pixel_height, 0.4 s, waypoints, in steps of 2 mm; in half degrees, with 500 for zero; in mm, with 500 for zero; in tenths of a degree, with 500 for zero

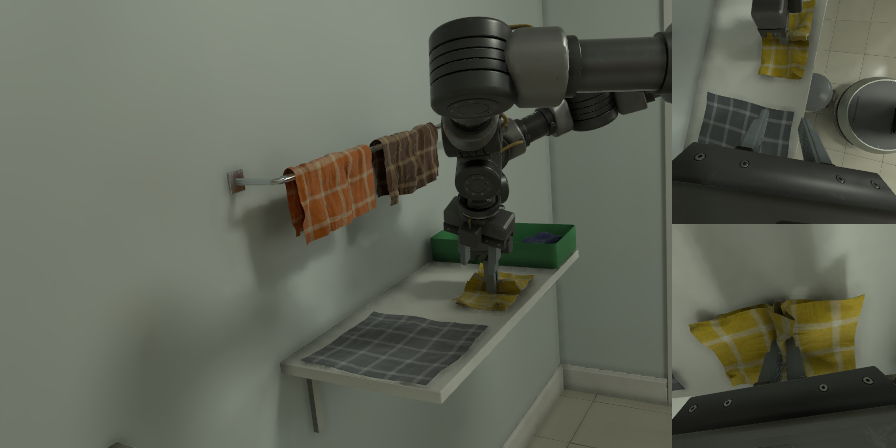R 269 503 1396, 0 100 1, 48 -1 88, 8. L 210 383 1197, 4 87 48, 80 27 -54, 42. Base. Camera 1339, -3 23 97, 99 12 0

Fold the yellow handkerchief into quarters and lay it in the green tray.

R491283420500500500499 L478261478 B500500500
